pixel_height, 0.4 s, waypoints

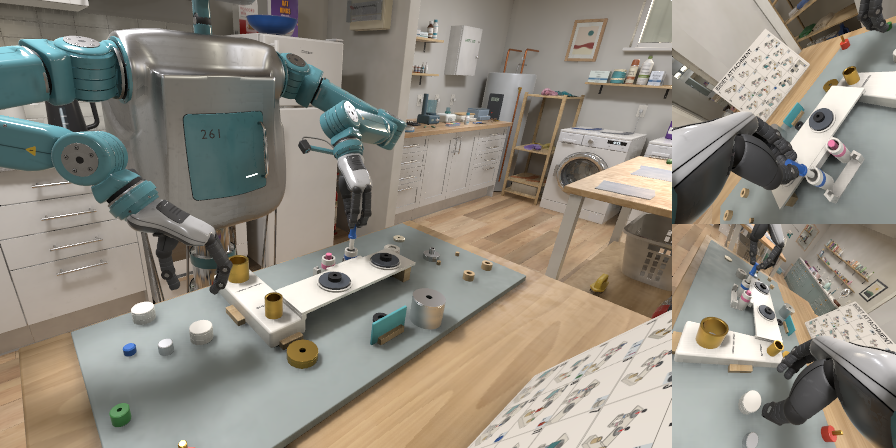R -203 314 490, 2 100 0, 100 -2 0, 48, tips 15 15 125, 24 78 126, 6 78 126. L 52 294 719, 4 100 -3, -43 5 90, 5, tips 15 -34 124, 24 -54 125, 6 -55 126. Base. Camera 436, 2 39 92, 100 -5 0

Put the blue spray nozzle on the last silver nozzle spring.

R194281122500500500501t500500500i500500500m500500500 L353224132500500500495t500494498i499503499m500504498 B500500500
